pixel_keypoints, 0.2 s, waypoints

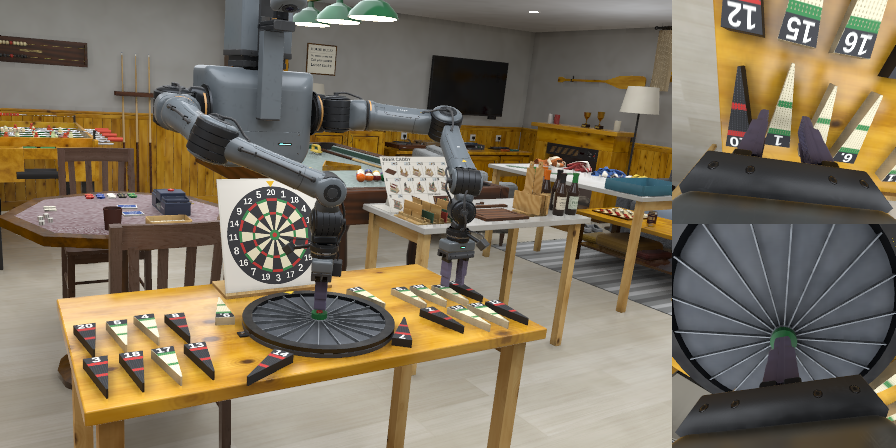R -39 196 1488, -7 97 23, 4 -22 97, 0. L 333 163 1744, -7 97 23, -88 5 -48, 43. Base. Camera 586, 7 -97 -23

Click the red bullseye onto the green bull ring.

R487549500483621500483617500 B500500500
